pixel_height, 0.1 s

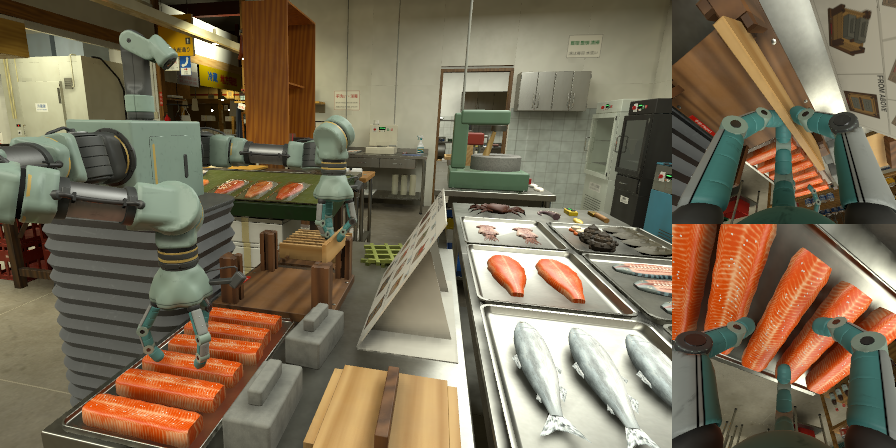R -245 368 610, 0 100 1, -24 1 -97, 70, tips 0 -44 147, 37 21 147, -37 21 147. L -4 262 945, 0 100 -4, 97 -1 -24, 4, tips 0 15 145, 6 -4 143, -6 -4 143. Base. Camera 427, 0 24 97, 100 -1 0

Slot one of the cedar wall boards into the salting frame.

R186347059500500500501t500500500i500500500m500500500 L332244145505500499511t500471480i491521488m509521488 B500500500
